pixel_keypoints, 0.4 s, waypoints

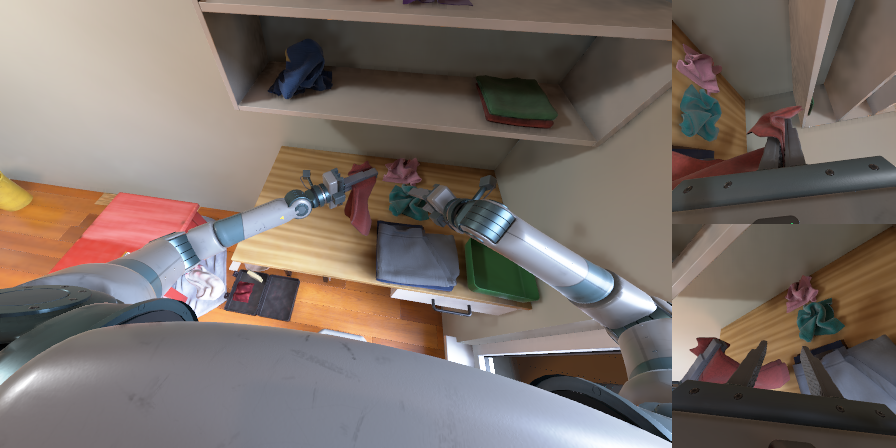R 260 -75 687, -13 -27 95, 72 63 28, 60. L 118 -160 718, 89 -39 22, 0 -49 -87, 4. Base. Head 10 58. Camera 1643, 0 -53 -85

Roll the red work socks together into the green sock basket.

R606474500 L501446505534423516535430497 B500500500
